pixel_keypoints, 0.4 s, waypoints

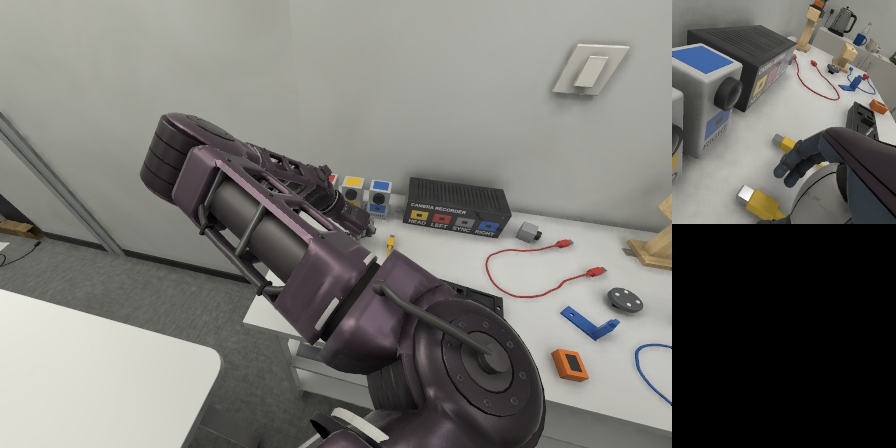R 53 13 676, 8 48 87, 96 21 -21, 38, tips 13 13 105, 20 63 105, 5 64 105, -9 34 55, -18 32 50. Base. Head -54 45. Camera 522, 0 -71 -70

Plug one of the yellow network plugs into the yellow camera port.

R519479532512512525528517530t500507500i500492500m500492500r500500500l500500500
